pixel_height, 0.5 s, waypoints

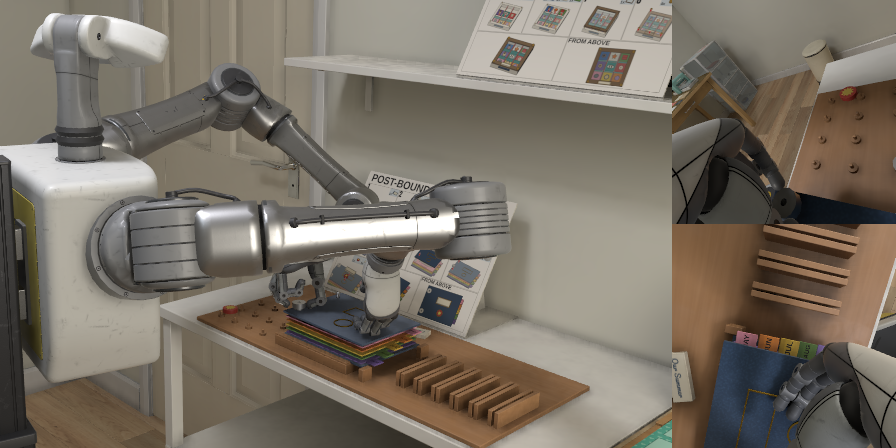R 78 577 1595, -31 44 84, 15 90 -41, 39, tips 14 23 134, 25 78 136, 7 78 135, -11 79 131. L -56 610 1659, 0 100 1, 100 0 -5, 17, tips 16 -27 122, 17 -74 124, 7 -47 78, -11 -44 69. Base. Camera 697, 1 26 97, 100 -3 0

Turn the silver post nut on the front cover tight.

R367306112502500500511t500500500i500500500m500525502r500500500 L298306085498373499499t500500500i500499500m500500502r500501502 B500501500
